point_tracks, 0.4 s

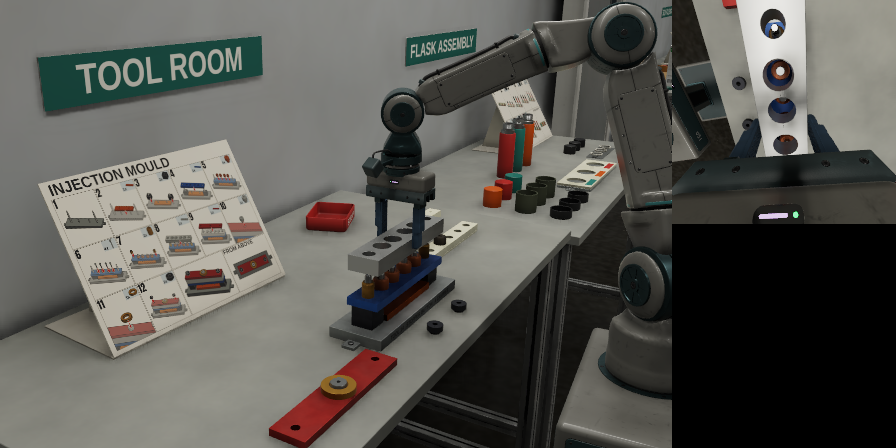R 111 24 1253, 0 95 31, -85 -16 51, 58. Base. Camera 566, 0 -95 -32
0: (400.0, 170.3, 1.215)
1: (418.2, 240.4, 1.233)
2: (378.8, 232.7, 1.272)
base: (0.000, 0.000, 0.000)

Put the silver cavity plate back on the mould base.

0: (399.6, 174.3, 1.217)
1: (415.1, 243.7, 1.237)
2: (381.0, 237.0, 1.272)
